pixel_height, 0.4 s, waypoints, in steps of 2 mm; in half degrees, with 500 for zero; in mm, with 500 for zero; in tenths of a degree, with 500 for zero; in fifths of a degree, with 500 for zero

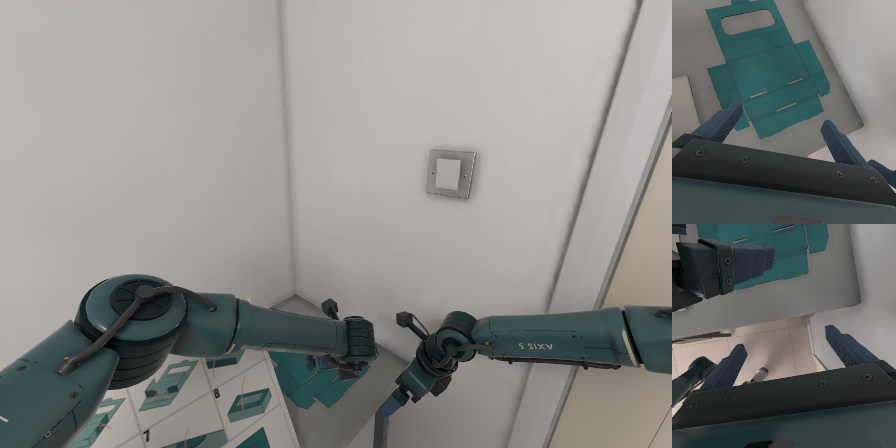R 133 517 432, -33 90 28, 65 1 76, 110. L 5 493 482, -12 80 59, 98 -1 22, 110. Base. Head -2 20. Camera 1386, 0 34 94, 100 0 0

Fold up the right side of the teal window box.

R400388435500500500500 L337360447500500500500 B551505507
